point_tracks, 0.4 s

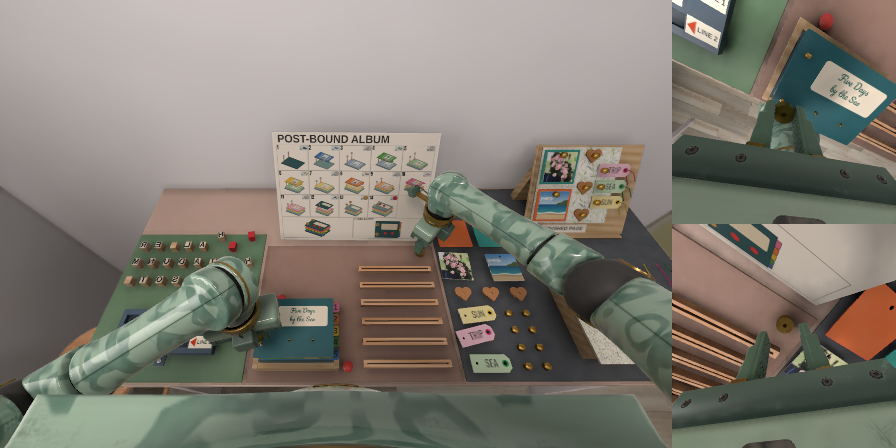R 234 54 741, 0 58 81, 70 -58 42, 37. L -150 209 525, -1 59 81, 97 -20 16, 22. Base. Head 0 54. Camera 1472, 0 -58 -81
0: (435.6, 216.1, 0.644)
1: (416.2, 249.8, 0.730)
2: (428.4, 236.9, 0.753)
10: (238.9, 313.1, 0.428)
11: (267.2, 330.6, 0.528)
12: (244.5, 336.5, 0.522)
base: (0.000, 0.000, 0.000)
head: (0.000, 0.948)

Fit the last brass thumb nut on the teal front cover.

0: (435.4, 217.4, 0.649)
1: (415.9, 250.6, 0.734)
2: (428.3, 238.0, 0.758)
10: (239.0, 314.8, 0.429)
11: (261.3, 333.6, 0.528)
12: (250.6, 336.4, 0.525)
head: (0.002, 0.947)
